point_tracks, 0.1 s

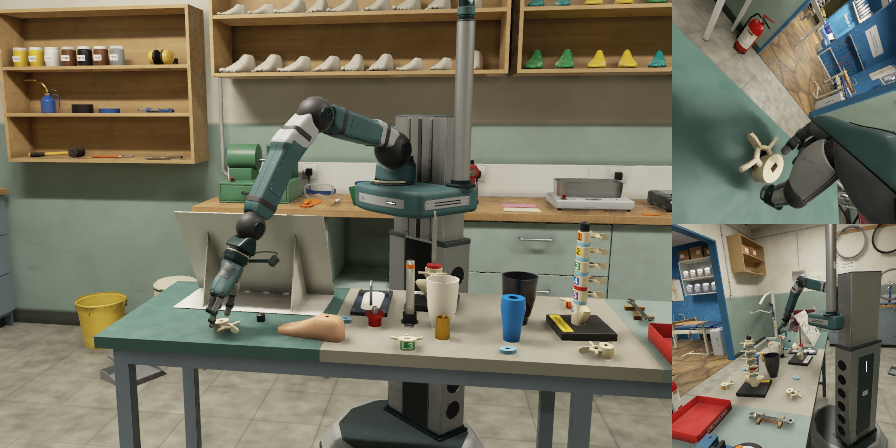R -288 230 1575, -20 91 37, -39 27 -88, 34, tips 15 14 124, 15 82 126, 7 43 74. Base. Camera 546, 0 -98 -18
0: (225.7, 273.1, 1.531)
1: (225.0, 311.5, 1.599)
2: (213.0, 320.0, 1.551)
3: (0.015, 0.014, 0.124)
4: (0.015, 0.082, 0.126)
5: (0.007, 0.043, 0.074)
base: (0.000, 0.000, 0.000)

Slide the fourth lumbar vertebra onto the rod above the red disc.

0: (227.4, 279.5, 1.532)
1: (226.2, 317.0, 1.602)
2: (213.8, 326.4, 1.551)
3: (0.015, 0.010, 0.124)
4: (0.015, 0.083, 0.126)
